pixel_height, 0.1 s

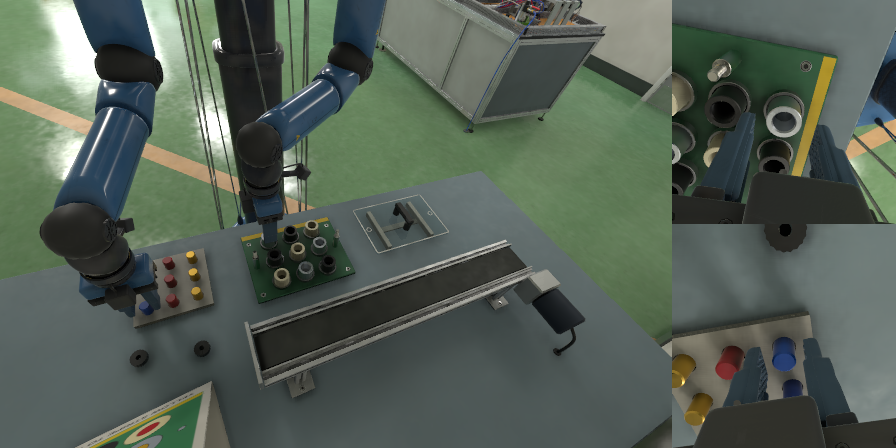R -300 577 251, 0 100 0, -92 0 -39, 32. L -92 544 430, 0 100 0, -39 0 92, 46. Base. Camera 614, 9 76 64, 99 -12 0

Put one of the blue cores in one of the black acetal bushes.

R142303037500500500468 L266227070 B500500500
